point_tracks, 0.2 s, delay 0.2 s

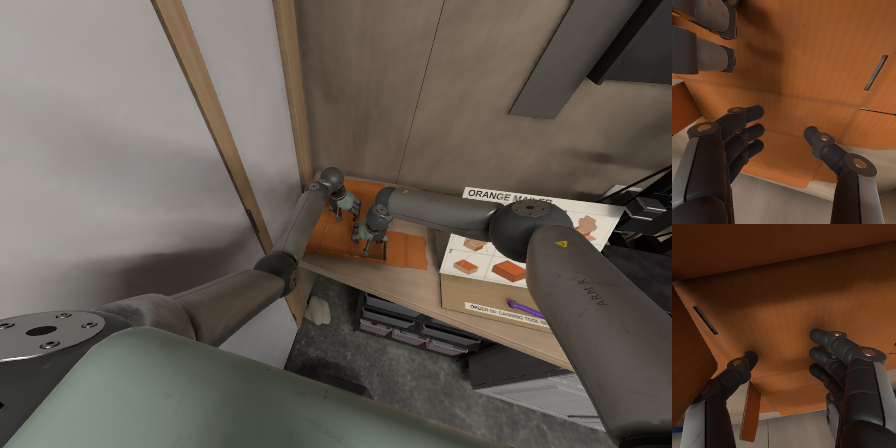R 122 55 857, -1 33 95, -97 -25 8, 59, tips 0 -40 145, 23 37 146, 0 37 146, -23 37 146. L 46 -43 915, 25 42 87, -96 -3 29, 45, tips 0 33 145, 23 -31 146, 0 -30 146, -23 -31 146. Base. Camera 716, 0 -64 -76
0: (372.1, 227.9, 0.744)
1: (377.1, 240.1, 0.854)
2: (356.9, 234.8, 0.860)
3: (0.000, -0.040, 0.145)
4: (0.023, 0.037, 0.146)
5: (0.000, 0.037, 0.146)
6: (-0.023, 0.037, 0.146)
10: (339.3, 197.0, 0.810)
11: (338.5, 212.3, 0.924)
12: (354.1, 212.6, 0.905)
13: (0.000, 0.033, 0.145)
14: (0.023, -0.031, 0.146)
15: (0.000, -0.030, 0.146)
16: (-0.023, -0.031, 0.146)
base: (0.000, 0.000, 0.000)

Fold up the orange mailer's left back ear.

0: (370.4, 226.9, 0.746)
1: (374.1, 238.6, 0.859)
2: (354.3, 234.8, 0.860)
3: (0.000, -0.038, 0.145)
4: (0.023, 0.042, 0.148)
10: (328.7, 190.5, 0.820)
11: (323.4, 206.2, 0.932)
12: (338.8, 207.8, 0.924)
13: (0.000, 0.031, 0.145)
14: (0.023, -0.030, 0.147)
15: (0.000, -0.029, 0.147)
16: (-0.023, -0.030, 0.147)
